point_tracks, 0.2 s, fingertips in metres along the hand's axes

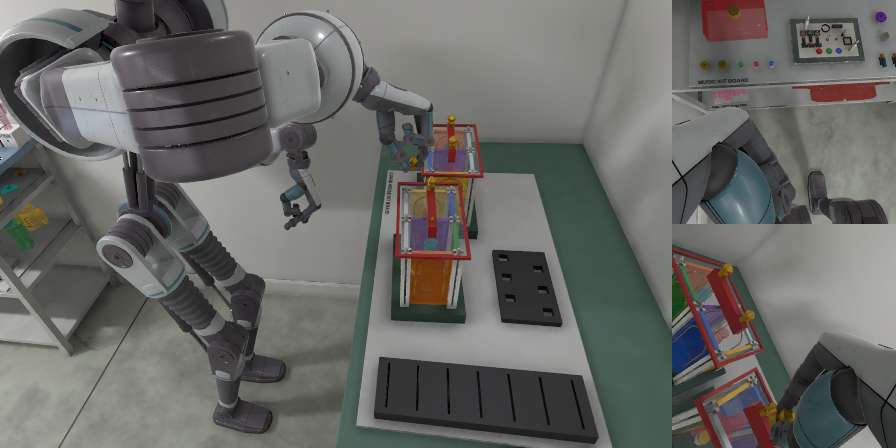R 150 -124 896, 23 91 34, 94 -30 14, 1, tips 21 43 152, 24 72 154, 9 56 78. L -139 -2 1333, -58 80 15, -76 -46 -46, 0, tips 30 -55 100, 26 -60 154, 8 -54 93. Base. Camera 1635, -7 -75 -65
0: (400.6, 98.1, 0.855)
1: (407.1, 161.1, 0.895)
2: (416.7, 158.2, 0.898)
3 thumb: (0.021, 0.043, 0.152)
4 index: (0.024, 0.072, 0.154)
5 middle: (0.009, 0.056, 0.078)
10: (311.0, 189.0, 1.315)
11: (284.5, 220.8, 1.328)
12: (290.0, 224.0, 1.338)
13 thumb: (0.030, -0.055, 0.100)
14 index: (0.026, -0.060, 0.154)
15 middle: (0.008, -0.054, 0.093)
base: (0.000, 0.000, 0.000)

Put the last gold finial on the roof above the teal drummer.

0: (413.3, 113.2, 0.821)
1: (417.4, 178.6, 0.859)
2: (427.6, 176.2, 0.860)
3 thumb: (0.025, 0.068, 0.142)
4 index: (0.028, 0.049, 0.144)
5 middle: (0.009, 0.055, 0.079)
10: (311.2, 188.8, 1.315)
11: (284.7, 220.6, 1.329)
12: (290.2, 223.8, 1.338)
13 thumb: (0.030, -0.055, 0.099)
14 index: (0.026, -0.059, 0.154)
